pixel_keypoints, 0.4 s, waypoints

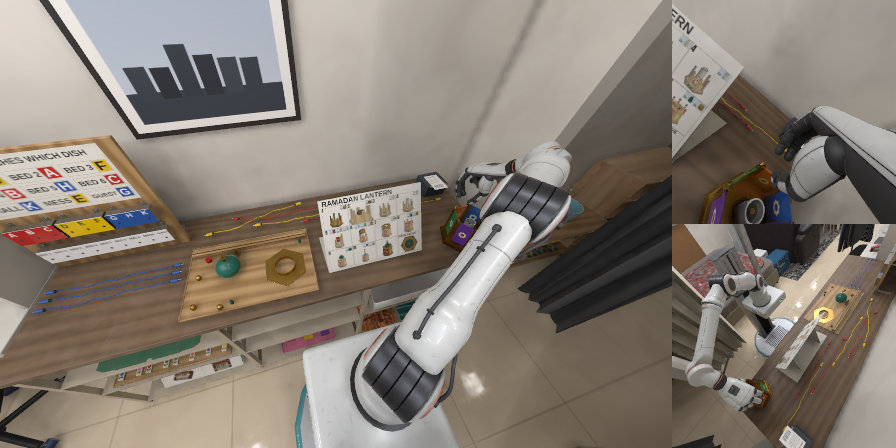R 535 -112 918, 0 63 78, -38 -72 58, 28, tips 21 42 176, 34 92 178, 9 91 177, -14 57 94, -30 56 85. Base. Head -15 48. Camera 1597, 0 -67 -74

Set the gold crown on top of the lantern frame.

R629419411625470402605445437t501472500i500528500m500527500r500500500l500500499 B500500500
